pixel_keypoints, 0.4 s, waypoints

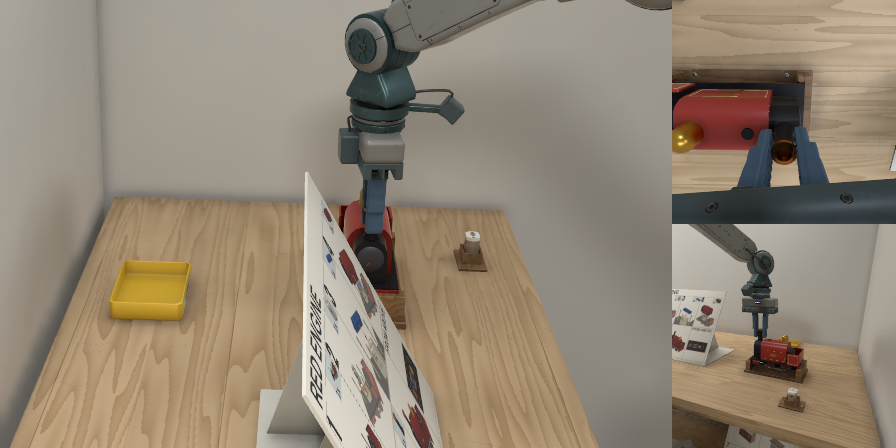R 45 -7 1377, -4 91 41, 12 41 -90, 19. Camera 1499, 5 -91 -40

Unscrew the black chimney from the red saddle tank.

R541351500524486491545493509
